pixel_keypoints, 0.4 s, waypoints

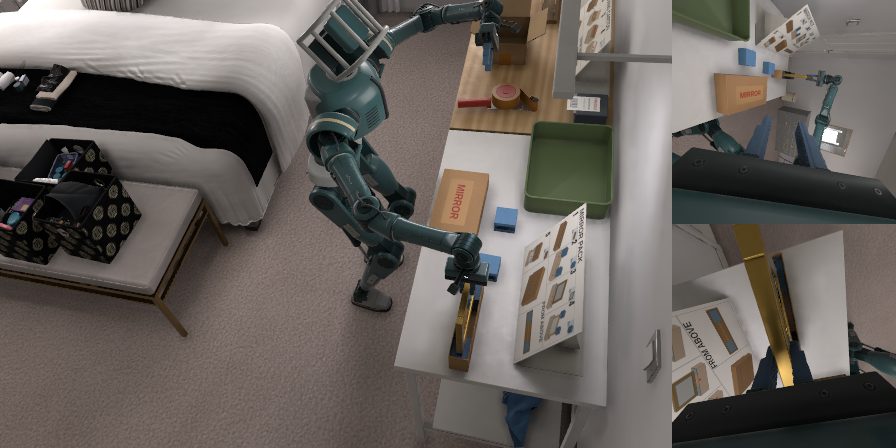R 365 182 1661, 18 59 79, -94 -14 32, 18. L 502 -530 1982, -12 97 -19, -40 -22 -89, 34. Base. Camera 2491, -17 -60 -78

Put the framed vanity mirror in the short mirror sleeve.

R630570516633605516625603512 L652212500647256500650267500 B500500500
